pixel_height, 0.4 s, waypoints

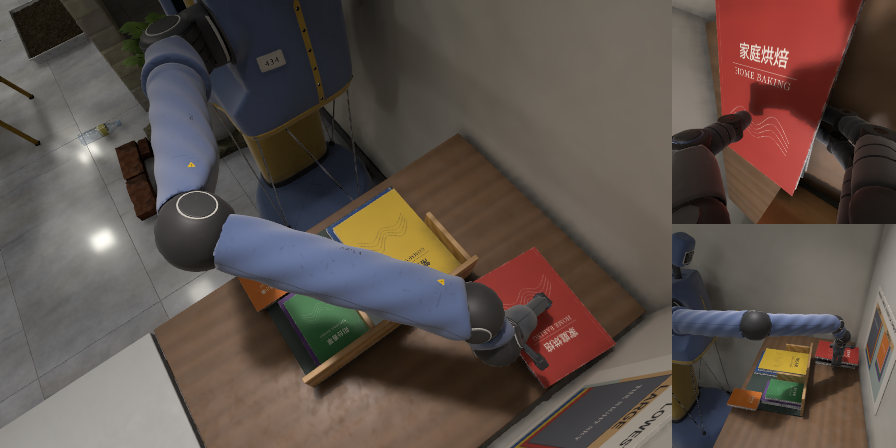R 297 936 196, 43 85 31, -69 52 -50, 86, tips 0 -55 177, 15 54 178, -15 53 178. Base. Camera 992, -9 90 43, 99 10 0

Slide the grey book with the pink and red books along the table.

R539303057500500499497i500495501m500499500 B500500500
